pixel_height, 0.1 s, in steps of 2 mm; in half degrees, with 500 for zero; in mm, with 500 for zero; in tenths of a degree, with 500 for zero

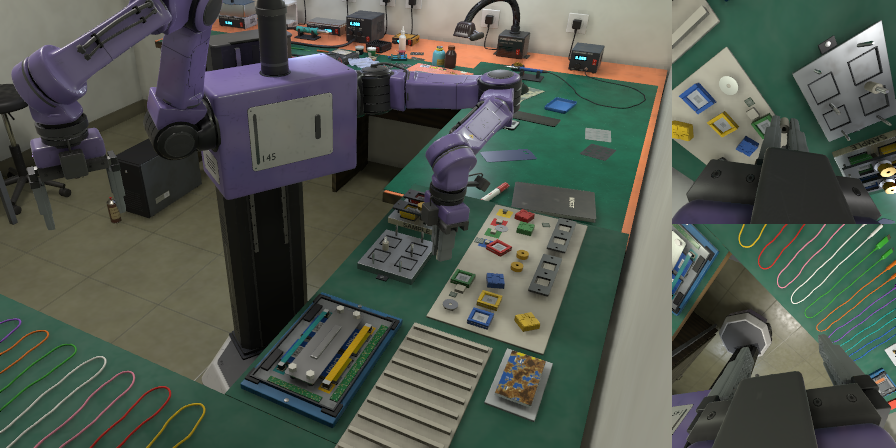R -394 473 804, 0 100 0, -88 0 -47, 94. L 209 693 1004, 0 100 -1, -35 1 94, 13. Base. Camera 1563, 0 53 85, 100 1 0

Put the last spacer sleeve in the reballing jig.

R084210545 L424239437500453500496 B500500500
